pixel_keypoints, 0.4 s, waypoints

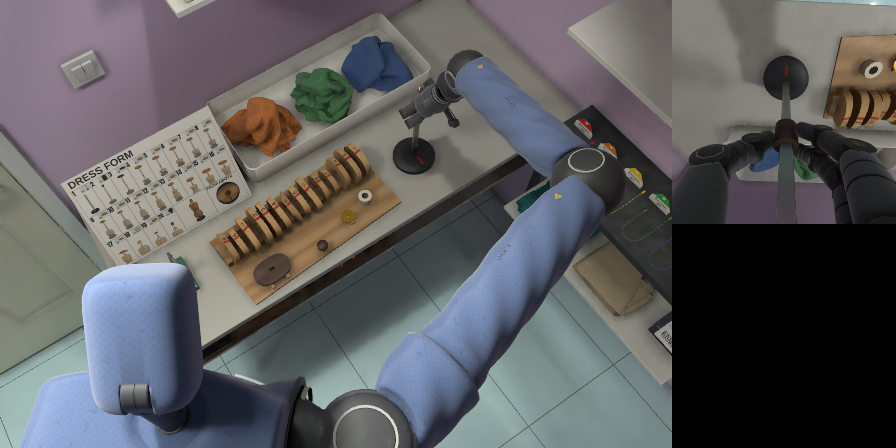R 221 -295 1764, -19 9 98, -85 48 -21, 23, tips 0 -23 176, 15 23 178, -15 22 178. Base. Camera 1668, -5 -45 -89

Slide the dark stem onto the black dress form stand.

R594347549585359545576366547t500506498i500494498m500495498 B500500500
